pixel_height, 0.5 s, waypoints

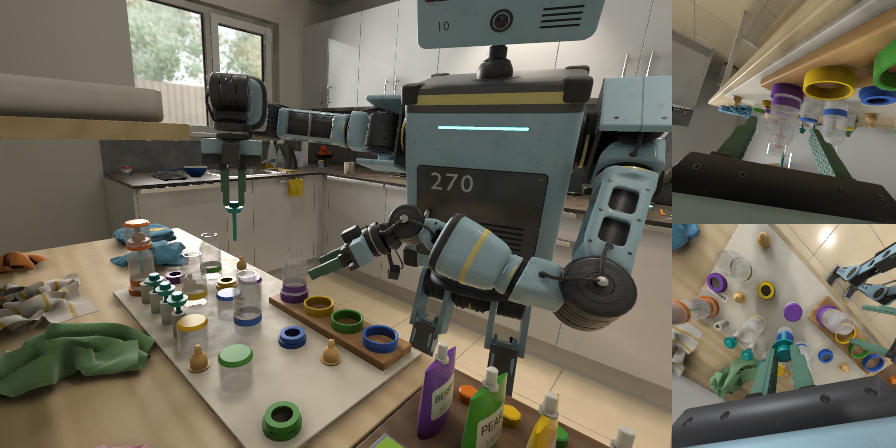R -206 139 715, -1 100 -1, 98 2 18, 19. L -25 276 708, -84 51 17, -21 -1 -98, 72. Base. Camera 380, 1 25 97, 100 -3 0

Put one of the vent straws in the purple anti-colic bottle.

R294203236500508499495 L319265104 B500500500
